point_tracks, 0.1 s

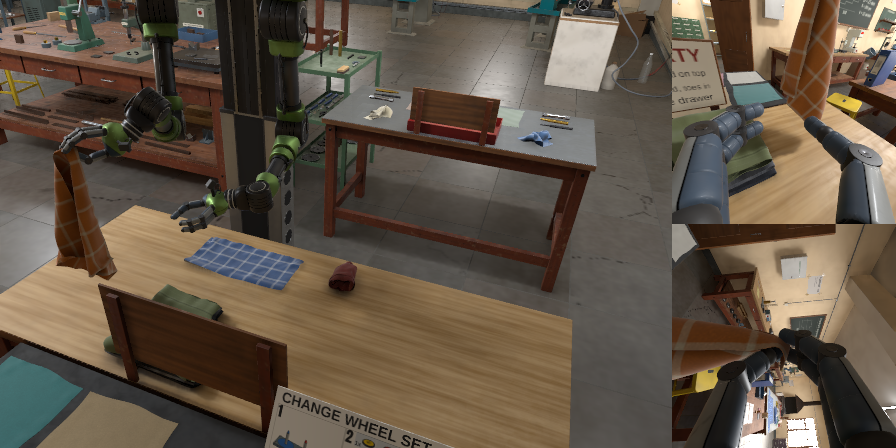R -657 -183 1279, -77 30 -56, 4 -85 -52, 0, tips 0 -3 145, 12 3 148, -12 4 147. L -443 -10 1487, -78 45 -44, -62 -43 65, 45, tips 0 31 145, 12 -30 146, -12 -30 147. Base. Camera 1832, 3 -85 -53
0: (116.6, 138.2, 1.346)
1: (68.4, 152.4, 1.284)
2: (66.6, 144.8, 1.273)
3: (0.000, -0.003, 0.145)
4: (0.012, 0.003, 0.148)
5: (-0.012, 0.004, 0.147)
10: (216.9, 201.4, 1.540)
11: (175.3, 214.7, 1.508)
12: (184.9, 224.4, 1.466)
13: (0.000, 0.031, 0.145)
14: (0.012, -0.030, 0.146)
15: (-0.012, -0.030, 0.147)
base: (0.000, 0.000, 0.000)

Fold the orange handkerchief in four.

0: (116.7, 138.2, 1.346)
1: (68.5, 152.4, 1.284)
2: (66.6, 144.7, 1.273)
3: (0.000, 0.025, 0.127)
4: (0.012, -0.022, 0.133)
5: (-0.012, -0.020, 0.133)
